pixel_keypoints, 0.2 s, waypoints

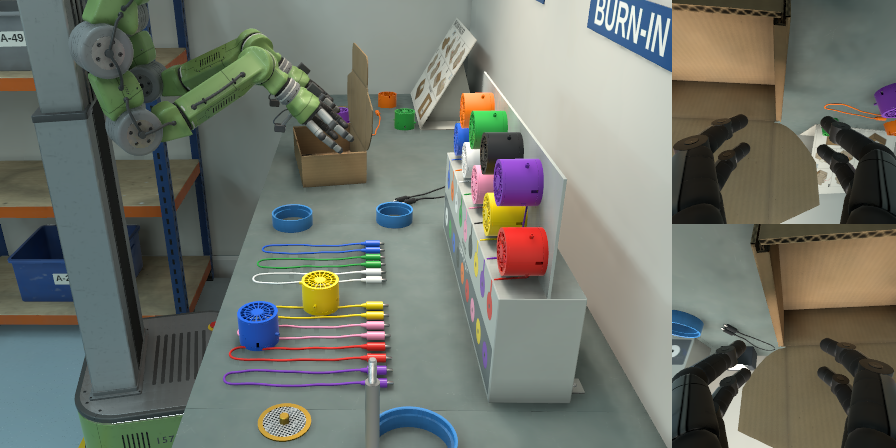R 11 -209 1570, 74 57 36, -11 -43 90, 83, tips 19 -50 147, 18 49 147, -18 48 147, -18 -49 147. L -22 -310 1780, 73 55 40, -17 -42 89, 81, tips 19 48 147, 18 -48 147, -18 -49 147, -18 49 147. Base. Camera 608, -2 -90 -43

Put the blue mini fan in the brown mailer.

R465319500506378502501359498t500501500i500500500m500500500r500499500 L457286501488320503494336499t500500500i500500500m500499500r500500500 B500500500
